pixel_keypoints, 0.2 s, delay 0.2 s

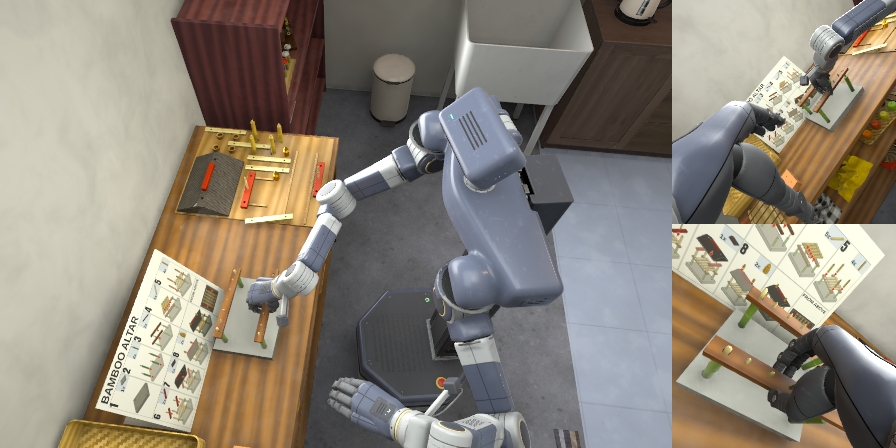R -203 242 1300, -1 53 85, -99 -14 8, 18, tips 16 30 124, 24 63 125, 7 63 124, -10 43 56, -22 42 51. L 57 363 928, -19 40 90, 80 59 -9, 96, tips 15 12 123, 21 -106 124, 4 -106 125, -13 -107 122, -28 -104 102. Base. Camera 1374, 0 -53 -85

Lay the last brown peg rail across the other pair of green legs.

R423599500436626500421623500t500496500i500504500m500504500r500500500l500500500 L543758500 B500500500
